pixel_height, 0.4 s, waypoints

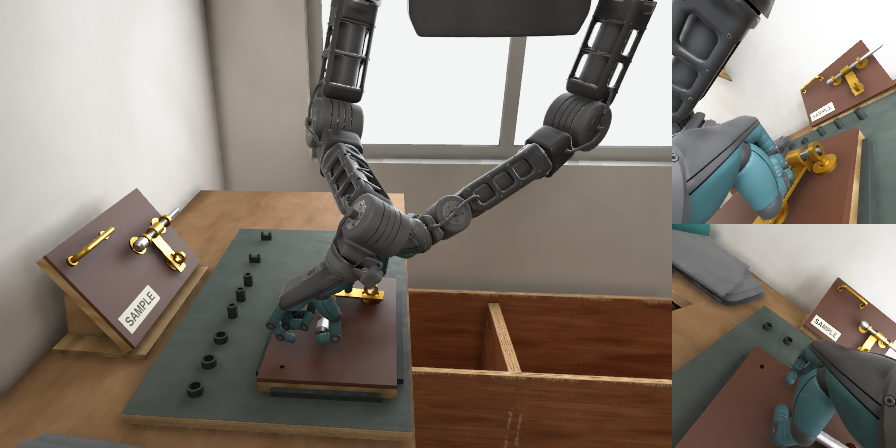R -55 496 662, 0 100 0, -99 0 10, 17, tips 17 24 106, 17 70 108, 6 43 74, -10 40 66. L 15 484 807, -52 81 -29, 71 59 39, 0, tips 21 -44 81, 18 -45 123, 6 -44 74, -10 -40 67. Camera 547, -1 41 91, 100 2 0

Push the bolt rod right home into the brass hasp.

R309327051500500500501t500500500i500501500m500500500r500500499 L352292052500500498500t500500500i501509496m500501500r500500500
